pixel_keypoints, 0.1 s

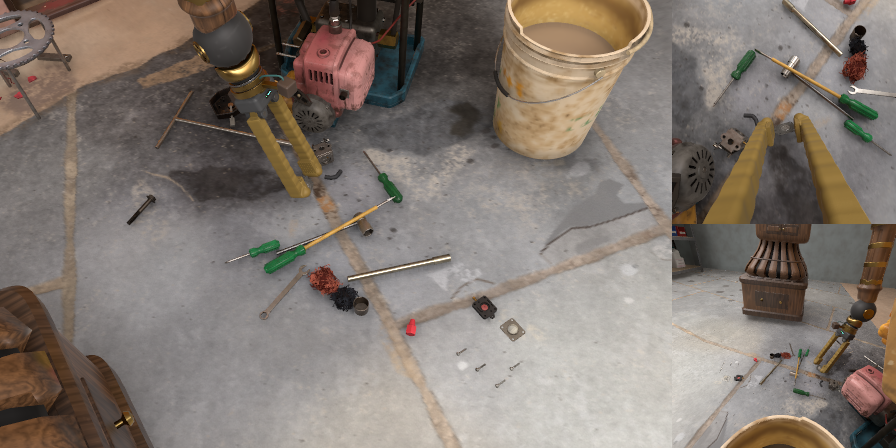R -62 -90 1178, 38 66 65, -39 75 -54, 35. Camera 983, -5 -55 -83

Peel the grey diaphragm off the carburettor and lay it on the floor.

R430371511467423504460451505
